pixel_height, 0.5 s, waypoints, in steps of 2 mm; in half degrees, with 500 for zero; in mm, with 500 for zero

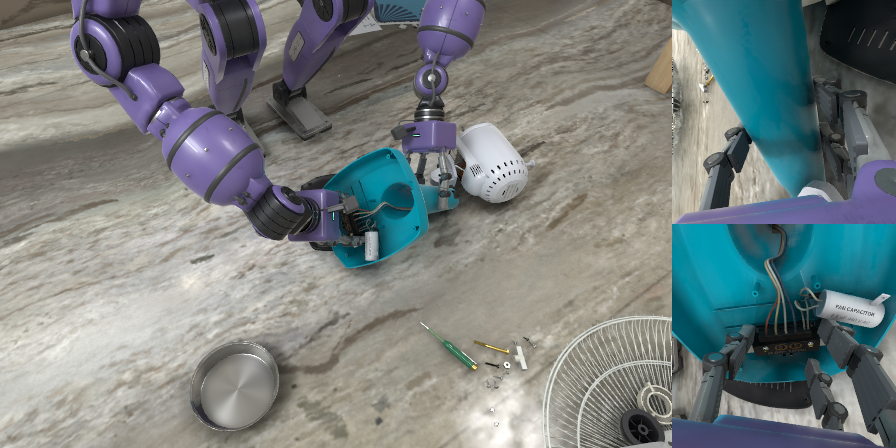R 12 698 575, 46 72 53, 0 59 -81, 68. L 187 708 636, -1 71 -70, -65 53 54, 68. Camera 778, -1 78 63, 100 1 0

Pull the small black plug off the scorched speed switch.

R347219038500500500500 L426199035501500498481
